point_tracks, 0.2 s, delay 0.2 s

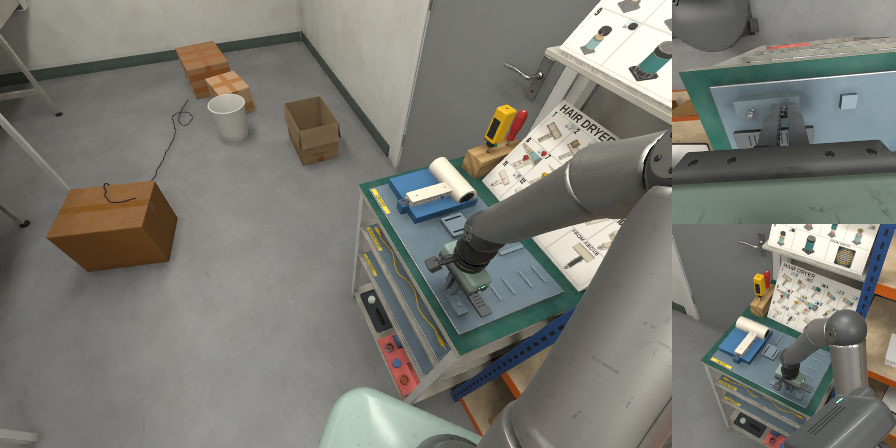R 275 152 747, 0 62 78, -35 -73 58, 8. Camera 1546, 0 -62 -78
0: (466.9, 260.1, 0.653)
1: (453.7, 291.9, 0.739)
2: (447.0, 281.8, 0.755)

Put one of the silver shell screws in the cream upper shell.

0: (470.9, 240.7, 0.644)
1: (456.9, 275.0, 0.730)
2: (450.4, 265.5, 0.746)
